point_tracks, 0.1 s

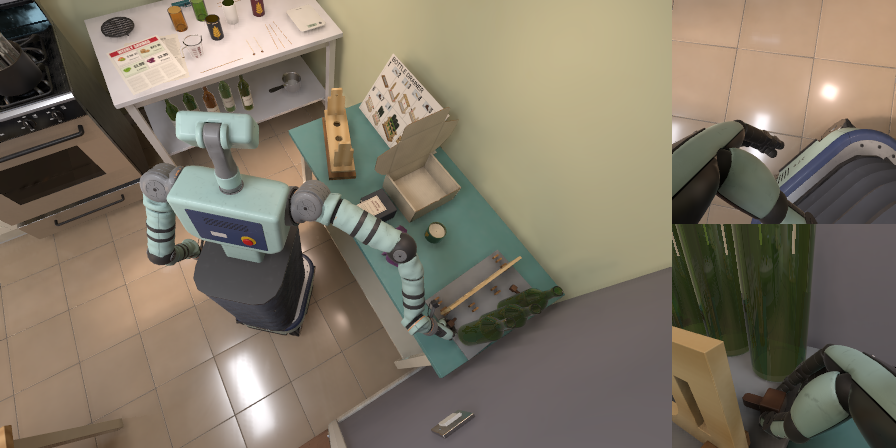R 421 371 1187, 51 -9 85, 63 72 -31, 10, tips 13 24 104, 13 56 105, 5 36 63. L -597 171 1630, 76 29 59, 64 -20 -74, 81, tips 13 10 103, 18 -89 104, 3 -90 105. Base. Camera 2036, 4 -43 -90
0: (441.4, 335.9, 1.084)
1: (445.9, 320.0, 1.191)
2: (451.9, 326.7, 1.182)
3: (0.013, 0.024, 0.104)
4: (0.013, 0.056, 0.105)
5: (0.005, 0.036, 0.063)
10: (193.5, 251.1, 1.560)
11: (221.3, 255.4, 1.593)
12: (213.9, 257.9, 1.667)
13: (0.013, 0.010, 0.103)
14: (0.018, -0.089, 0.104)
15: (0.003, -0.090, 0.105)
base: (0.000, 0.000, 0.000)

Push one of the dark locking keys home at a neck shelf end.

0: (441.4, 335.9, 1.085)
1: (446.2, 320.4, 1.191)
2: (451.6, 326.4, 1.183)
3: (0.013, 0.027, 0.104)
4: (0.013, 0.054, 0.105)
5: (0.005, 0.036, 0.062)
15: (0.003, -0.089, 0.105)
